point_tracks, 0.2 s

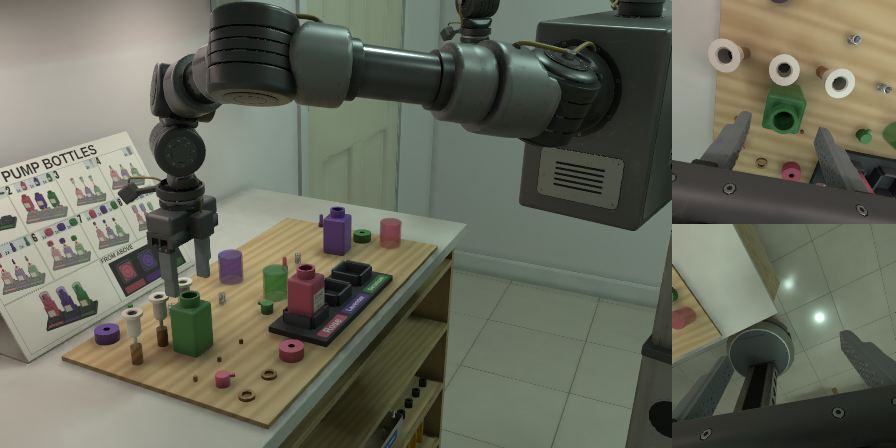R 307 -292 1596, 0 93 36, 64 -27 72, 110. L -227 85 1071, 0 93 36, 44 -32 84, 66. Base. Camera 595, 0 -93 -36
0: (473.3, 41.3, 1.553)
1: (454.9, 99.3, 1.549)
2: (483.1, 91.3, 1.643)
10: (180.8, 204.4, 1.028)
11: (203.7, 267.6, 1.107)
12: (168.9, 289.3, 1.035)
base: (0.000, 0.000, 0.000)

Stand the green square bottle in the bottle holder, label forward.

0: (473.4, 41.3, 1.553)
1: (454.9, 99.4, 1.549)
2: (483.1, 91.3, 1.643)
10: (181.2, 210.2, 1.031)
11: (203.8, 272.9, 1.110)
12: (169.5, 294.9, 1.038)
